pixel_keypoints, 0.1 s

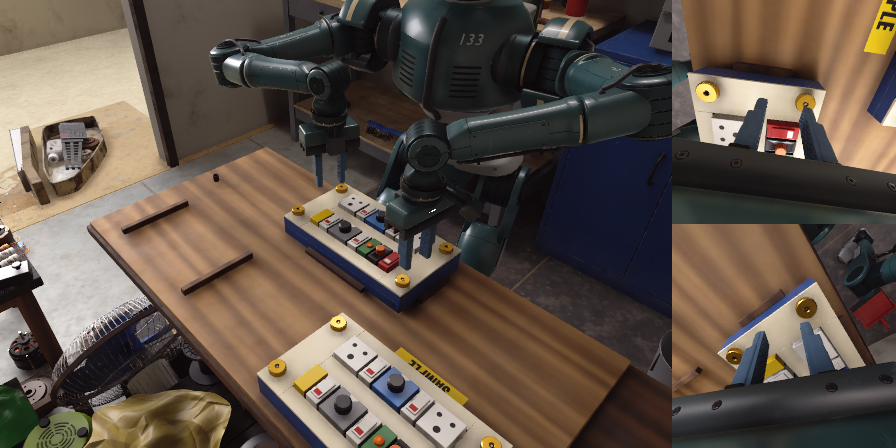R -12 -94 1054, 0 79 61, 94 -21 27, 37. L 134 54 863, 1 80 60, -79 38 -49, 37. Base. Camera 672, 0 -79 -61

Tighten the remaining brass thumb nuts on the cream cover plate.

R486354490478442482497425500 L590451509579553501588524516
